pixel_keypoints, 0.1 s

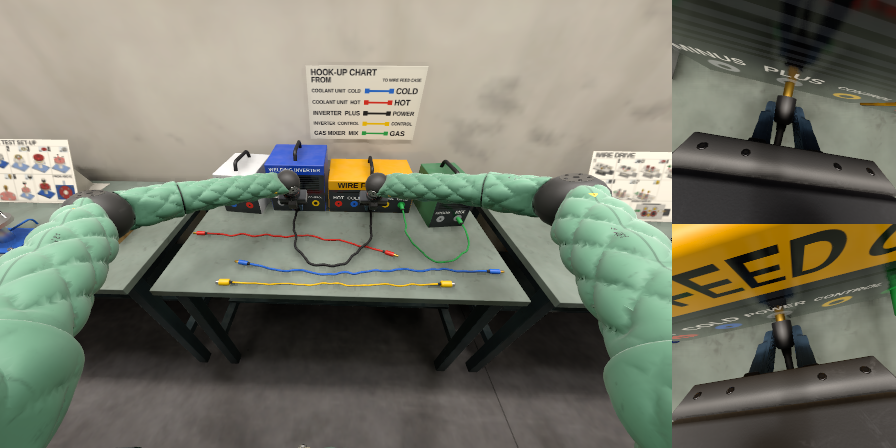R 155 -73 1033, 2 33 94, 100 2 -3, 25. L -174 -73 1034, 1 39 92, 100 1 -2, 25. Base. Head 3 40. Camera 1473, 0 -76 -65

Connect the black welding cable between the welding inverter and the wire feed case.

R537454507531472507535472507 L456453507463472508459472507
